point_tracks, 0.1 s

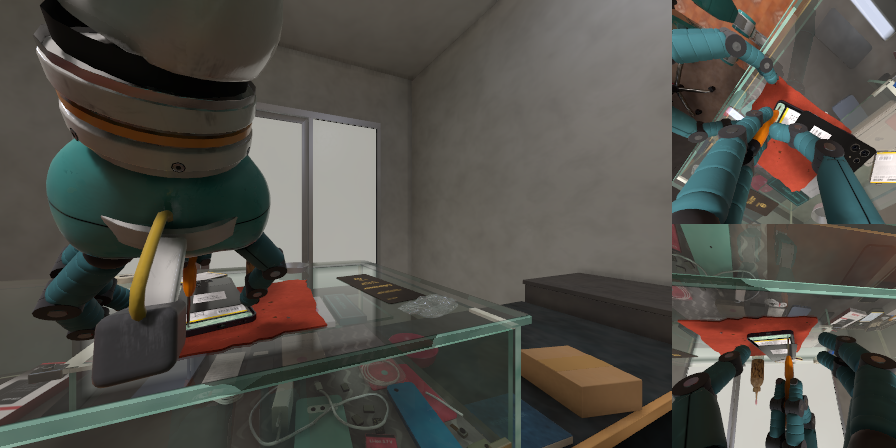R -121 65 189, -36 69 63, -87 -1 -49, 75, tips 0 -46 146, 12 45 147, -12 45 146. L -158 18 231, 5 100 -6, -84 7 54, 0, tips 0 -7 136, 12 -21 155, -12 -17 156. Base. Head -22 0. Camera 112, 0 -100 0
0: (179.8, 187.2, 0.113)
1: (250.6, 292.2, 0.212)
2: (115.2, 310.4, 0.166)
3: (0.000, -0.046, 0.146)
4: (0.012, 0.045, 0.147)
5: (-0.012, 0.045, 0.146)
10: (180.5, 127.3, 0.238)
11: (177.2, 240.8, 0.236)
12: (186.2, 240.3, 0.226)
13: (0.000, -0.007, 0.136)
14: (0.012, -0.021, 0.155)
15: (-0.012, -0.017, 0.156)
base: (0.000, 0.000, 0.000)
head: (-0.391, 0.001)

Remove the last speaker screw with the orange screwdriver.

0: (180.2, 187.5, 0.113)
1: (250.5, 292.4, 0.211)
2: (116.0, 310.6, 0.166)
4: (0.012, 0.045, 0.146)
10: (171.5, 125.1, 0.230)
11: (168.1, 242.5, 0.228)
12: (185.2, 241.4, 0.224)
13: (0.000, -0.009, 0.136)
14: (0.012, -0.018, 0.154)
15: (-0.012, -0.014, 0.155)
